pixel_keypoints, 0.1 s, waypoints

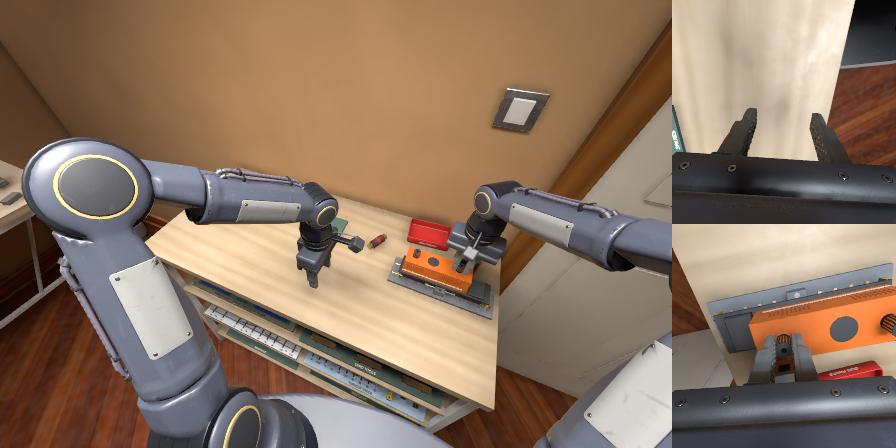R 315 108 689, 0 69 72, -85 -38 37, 16. L -39 120 672, 0 69 72, -42 65 -63, 57. Base. Camera 684, 0 -69 -72

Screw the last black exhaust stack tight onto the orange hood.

R641516499626570494621556504 L480524499476589499490554499 B500500500
